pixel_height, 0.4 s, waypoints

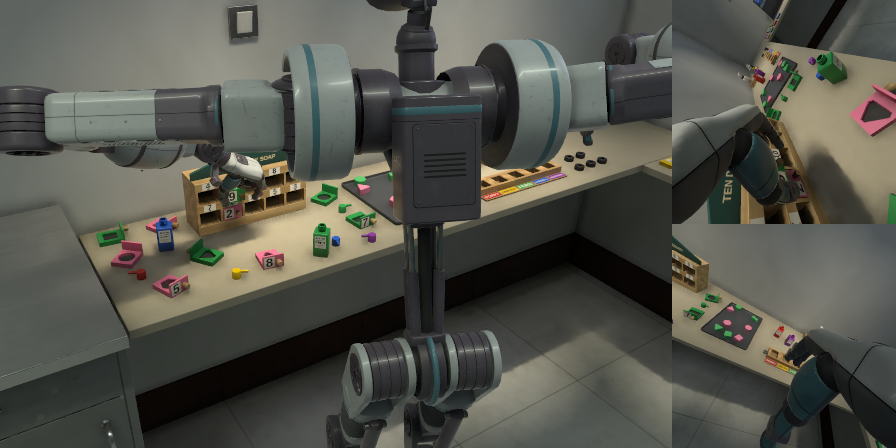R 601 571 1520, 0 100 -1, -40 1 92, 119, tips 21 -14 152, 30 130 154, 6 130 155. L -238 780 1512, -21 91 37, -87 0 -49, 41, tips 22 -16 153, 21 -100 155, 9 -55 86. Camera 897, 1 49 87, 100 -2 0

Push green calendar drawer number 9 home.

R566128326500501500500t500500500i500500500m500500500 L247195116503505502487t500492500i500510500m500501507
